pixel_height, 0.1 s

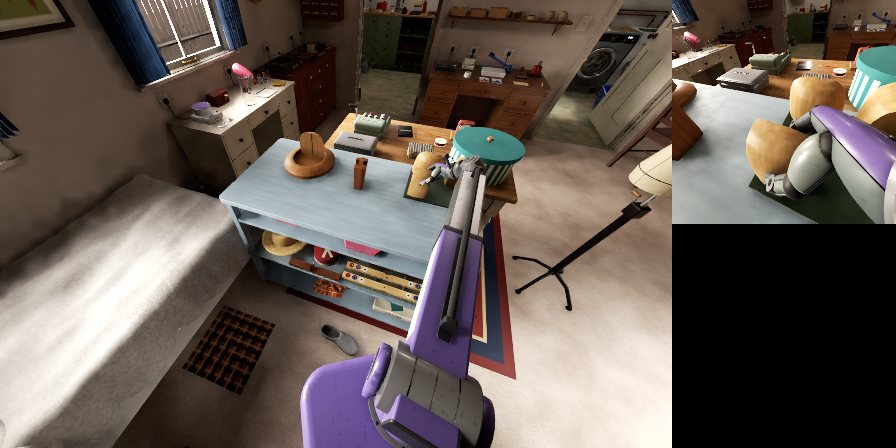R 388 661 850, -65 76 9, 27 11 96, 48, tips 15 13 122, 21 75 123, 4 78 122, -13 75 120, -28 72 108. Base. Head -12 49. Camera 754, 0 75 66, 100 0 0

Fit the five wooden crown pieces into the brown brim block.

R422177101500500500483t502526494i499485498m500495499r500497499l501500500 B500500500
